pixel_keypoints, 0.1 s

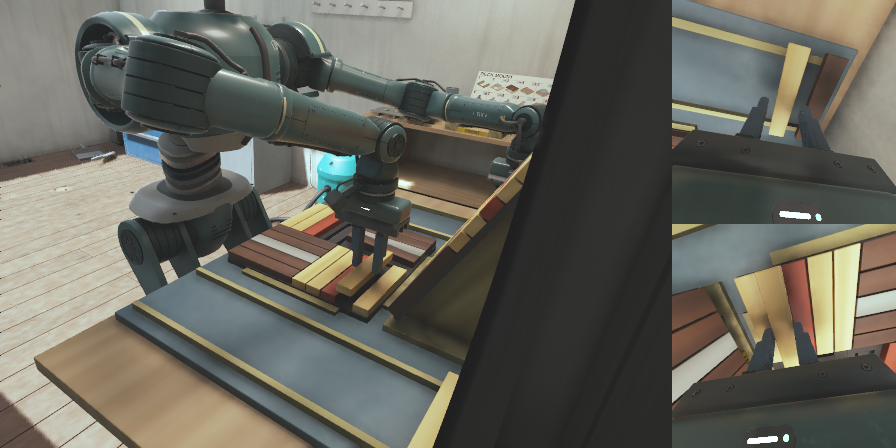R 53 64 710, -6 90 44, -84 -28 47, 27. L 368 -12 906, -7 90 44, 84 29 -46, 42. Base. Camera 436, 6 -90 -43

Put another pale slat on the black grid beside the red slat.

R537466506540569509520557503 L682418506683502505653490505 B500500500
